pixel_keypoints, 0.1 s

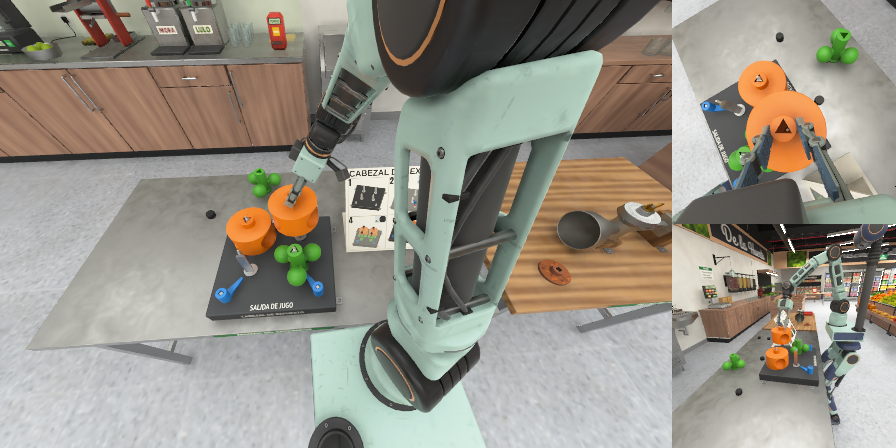R -121 -85 639, -44 47 77, 21 -78 59, 42. Base. Camera 671, 0 -61 -80

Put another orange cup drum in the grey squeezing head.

R473424532456472532461453522
